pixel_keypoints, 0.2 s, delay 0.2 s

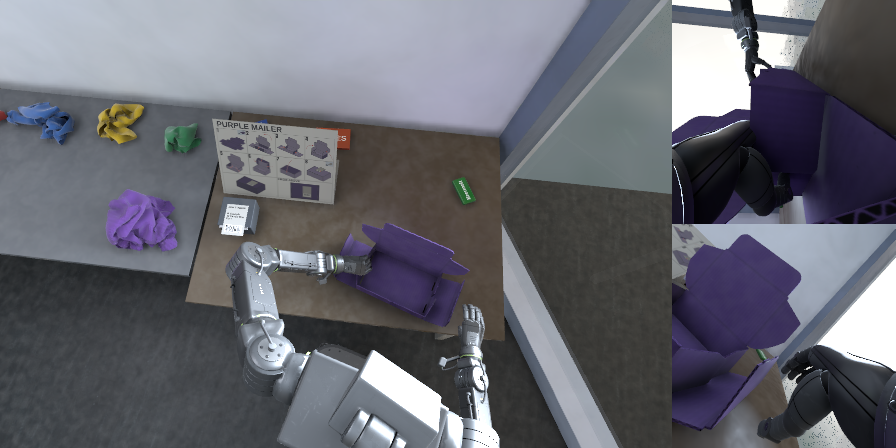R 398 294 1246, 12 -26 96, 16 -95 -27, 62, tips 13 2 104, 17 77 105, 3 76 105, -11 77 102, -24 79 90. L 108 132 1383, 54 -24 81, -83 -33 46, 0, tips 9 -28 92, 17 -39 90, 5 -39 52, -9 -36 47, -18 -35 42. Base. Camera 1374, -1 -35 -94

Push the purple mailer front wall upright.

R634648526623639524630601523t500500500i500500500m500500500r500500500l500500500 L512573506528553503532556503t507481488i502509492m500500501r500501500l500500500 B500500500
